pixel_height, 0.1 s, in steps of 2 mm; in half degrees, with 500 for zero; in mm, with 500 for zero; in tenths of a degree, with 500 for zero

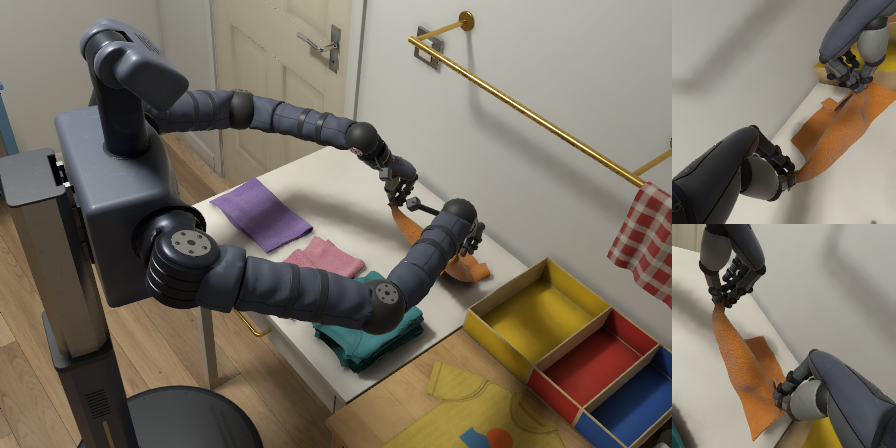R 330 1147 1134, 0 100 0, 43 0 90, 0, tips 13 40 125, 21 44 124, 4 55 127, -12 47 122, -28 49 110. L 214 1135 1281, 0 100 0, -95 0 -33, 0, tips 14 -35 125, 22 -51 126, 4 -49 125, -13 -46 122, -28 -49 109. Base. Camera 2095, 4 69 72, 100 -6 0

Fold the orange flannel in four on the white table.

R449240484500502500501t506530486i499489494m501488494r500500500l500500500 L393190491500499500500t504469486i497519492m500507496r500500500l500500500 B500500500
